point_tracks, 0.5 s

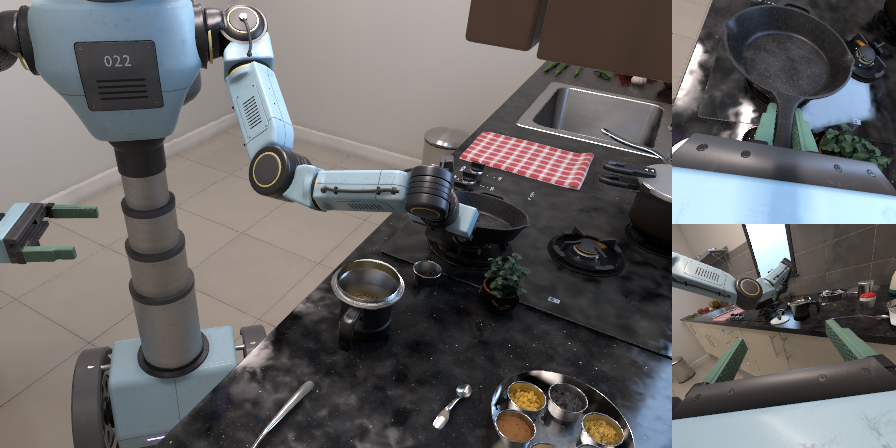R -425 12 913, 100 -1 7, 7 55 -83, 110. L 226 16 1049, 38 32 87, 83 29 -47, 22. Camera 1539, 4 -84 -54
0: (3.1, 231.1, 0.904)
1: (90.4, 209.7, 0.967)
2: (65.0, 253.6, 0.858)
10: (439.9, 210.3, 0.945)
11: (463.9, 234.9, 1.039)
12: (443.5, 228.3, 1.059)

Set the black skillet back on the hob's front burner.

0: (3.1, 231.0, 0.904)
1: (90.4, 209.6, 0.967)
2: (65.0, 253.4, 0.859)
10: (440.0, 216.8, 0.962)
11: (452.6, 250.4, 1.055)
12: (442.9, 247.0, 1.065)
